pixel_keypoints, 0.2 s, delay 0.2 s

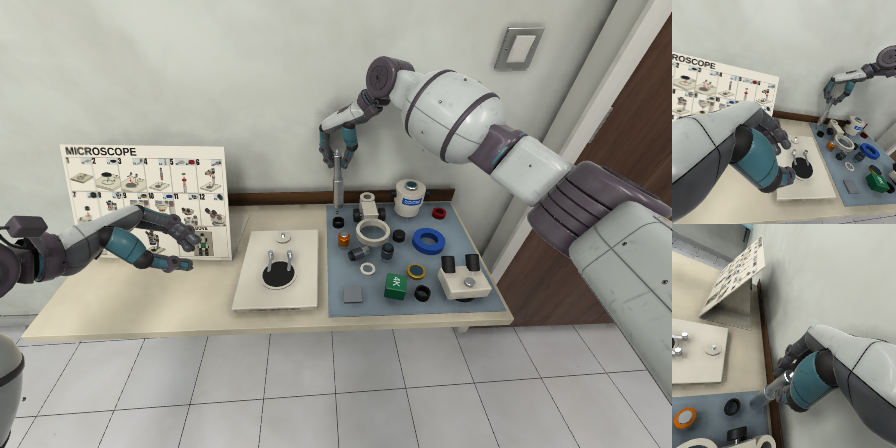R 6 -176 801, 0 74 68, -88 -32 35, 13, tips 21 40 153, 35 74 155, 8 73 154. L -275 51 522, 70 42 58, 20 67 -72, 32, tips 21 -32 153, 33 -84 155, 9 -84 154. Base. Head -3 43. Camera 1352, 0 -73 -68

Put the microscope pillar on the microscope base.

R494332464497400471491397464t504531488i496483493m500487494 L273499500346558496351524503t500500500i500500500m500500499 B500500500
